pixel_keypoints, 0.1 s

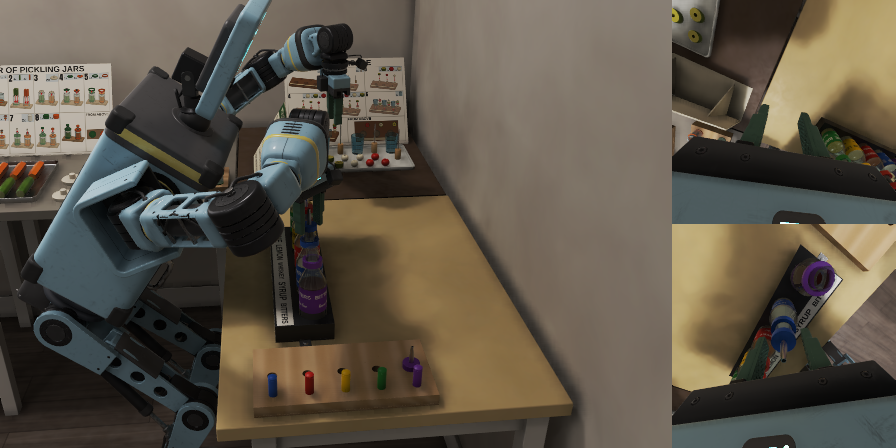R -56 -1 1438, -2 89 46, -62 35 -70, 46. L -4 -286 1865, -1 89 45, 33 43 -84, 42. Base. Camera 861, 1 -89 -46

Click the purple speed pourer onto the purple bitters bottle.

R472410496 L498274500 B500500500
